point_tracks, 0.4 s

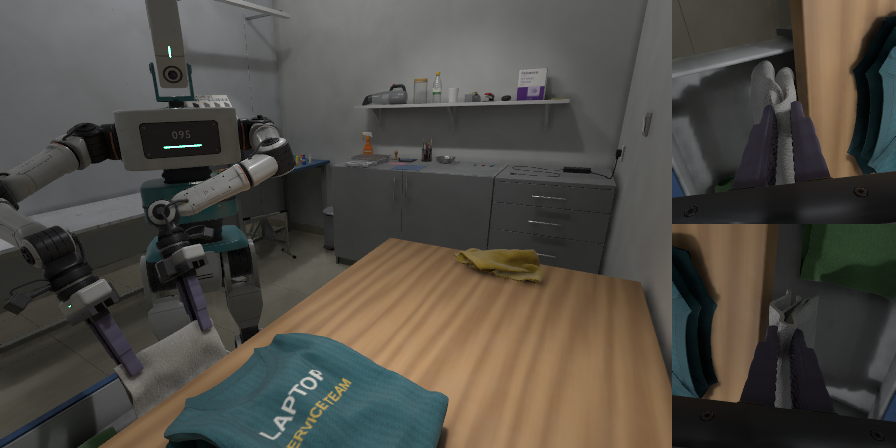R -375 264 671, 48 87 13, -72 31 63, 11. L -291 220 797, 36 93 -7, 74 -33 -58, 13. Base. Camera 1299, -3 -95 -31
0: (93.6, 312.2, 0.656)
1: (133.9, 366.2, 0.661)
2: (127.6, 367.3, 0.681)
10: (183.1, 272.2, 0.806)
11: (205.4, 322.6, 0.787)
12: (197.3, 325.2, 0.806)
base: (0.000, 0.000, 0.000)

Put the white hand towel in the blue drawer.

0: (102.3, 330.0, 0.662)
1: (143.7, 382.3, 0.659)
2: (139.3, 384.3, 0.675)
10: (188.3, 287.5, 0.809)
11: (213.6, 335.9, 0.784)
12: (207.3, 339.3, 0.800)
